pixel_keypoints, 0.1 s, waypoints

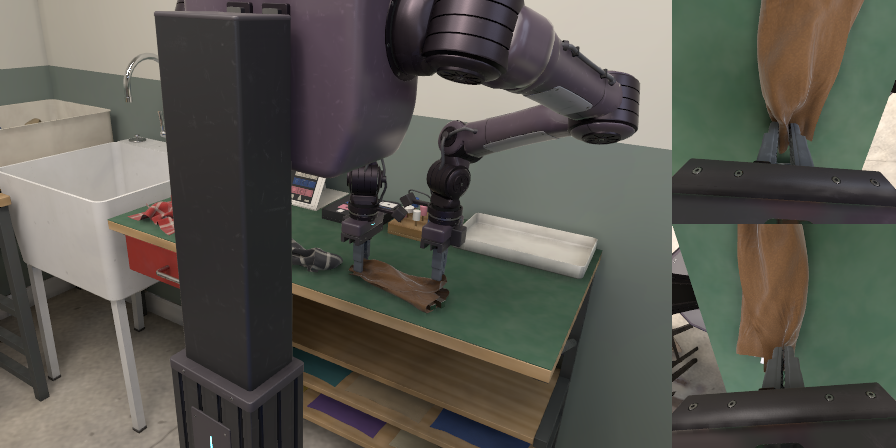R 214 104 1146, -3 92 38, 54 -30 78, 2. L 57 94 1256, -2 92 38, -54 31 -78, 13. Base. Camera 1404, 2 -92 -38

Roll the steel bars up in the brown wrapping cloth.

R606493499599574502601570498 L524477493517555491527544498 B500499500
